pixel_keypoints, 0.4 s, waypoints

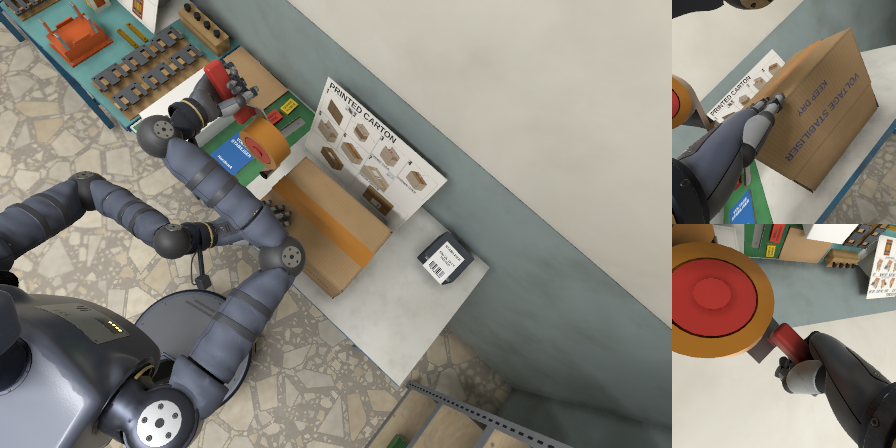R -158 -283 733, 89 -46 3, -29 -50 82, 0, tips 26 62 107, 21 41 76, 6 36 72, -8 30 69, -23 42 88. L -206 33 931, 17 14 98, -90 43 9, 30, tips 56 -104 74, 27 -144 97, 4 -154 102, -17 -145 97, -40 -123 85. Base. Camera 1969, 13 -28 -95

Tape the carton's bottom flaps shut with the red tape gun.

R391329431451295444449293445t502515487i499494497m500501499r500500497l501500500 L398505498411520497423511500t499500500i500502502m499512511r501501501l501500499 B500500500
